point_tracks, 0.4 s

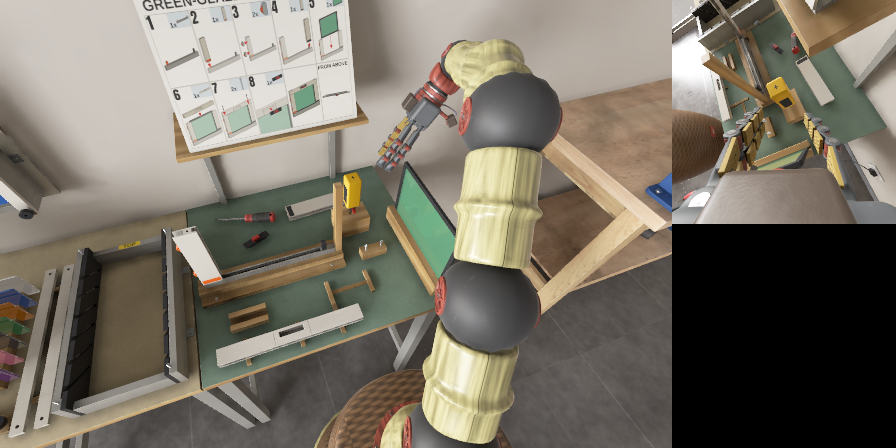R 134 -185 891, -52 66 53, 2 -62 79, 65. Base. Head -19 52. Camera 867, 0 -62 -79
0: (413.7, 117.8, 0.827)
1: (386.4, 162.2, 0.857)
2: (383.2, 147.8, 0.925)
base: (0.000, 0.000, 0.000)
head: (-0.330, 0.900)

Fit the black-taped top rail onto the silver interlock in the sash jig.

0: (397.1, 128.7, 0.925)
1: (372.5, 167.8, 0.957)
2: (366.7, 151.6, 1.017)
